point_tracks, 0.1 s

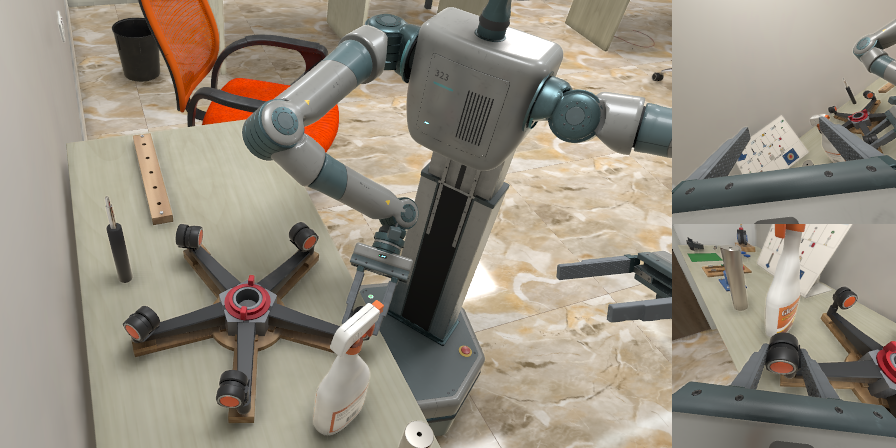R 53 215 1242, -33 92 -20, -94 -30 18, 56. L 375 99 861, -99 9 -13, -15 -33 93, 128. Base. Camera 1092, 9 -72 -68
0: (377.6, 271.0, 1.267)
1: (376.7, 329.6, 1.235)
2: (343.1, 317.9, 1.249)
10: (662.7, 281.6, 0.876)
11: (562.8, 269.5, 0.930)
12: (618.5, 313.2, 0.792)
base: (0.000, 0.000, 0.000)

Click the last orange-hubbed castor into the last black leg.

0: (375.9, 271.3, 1.254)
1: (372.7, 329.9, 1.230)
2: (343.4, 319.6, 1.242)
10: (662.2, 283.6, 0.874)
11: (562.0, 271.4, 0.928)
12: (617.7, 315.6, 0.790)
